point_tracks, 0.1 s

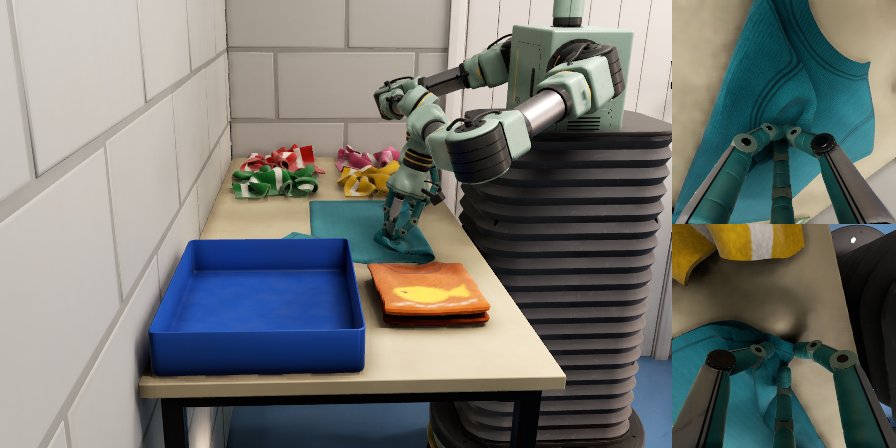R 199 -58 1714, 0 95 32, 62 25 -74, 26, tips 0 -21 146, 18 10 146, -18 11 146. L 120 18 1469, -30 91 27, -40 14 -91, 0, tips 0 5 148, 4 -3 148, -3 -6 147. Base. Camera 506, 1 -95 -31
0: (416.9, 152.4, 1.676)
1: (408.5, 197.6, 1.731)
2: (421.5, 201.8, 1.697)
3: (0.000, -0.021, 0.146)
4: (0.018, 0.010, 0.146)
5: (-0.018, 0.011, 0.146)
10: (409.7, 179.3, 1.436)
11: (389.6, 232.3, 1.460)
12: (392.7, 230.9, 1.478)
13: (0.000, 0.005, 0.148)
14: (0.004, -0.003, 0.148)
15: (-0.003, -0.006, 0.147)
base: (0.000, 0.000, 0.000)

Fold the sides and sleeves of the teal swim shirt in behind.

0: (416.8, 152.5, 1.676)
1: (408.3, 197.6, 1.731)
2: (421.5, 201.8, 1.697)
5: (-0.019, 0.011, 0.146)
10: (409.4, 179.1, 1.438)
11: (384.9, 234.3, 1.435)
12: (396.8, 228.7, 1.507)
13: (0.000, -0.032, 0.118)
14: (-0.034, 0.020, 0.104)
15: (0.035, 0.020, 0.103)
